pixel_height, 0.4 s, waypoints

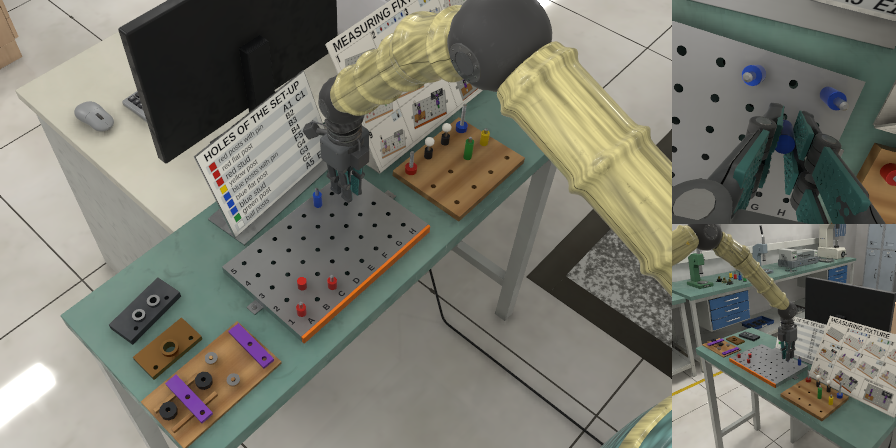R -10 1135 972, 0 100 0, 70 -1 71, 13. Camera 1212, -2 79 61, 100 3 0

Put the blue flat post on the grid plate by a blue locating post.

R344188067500500501487
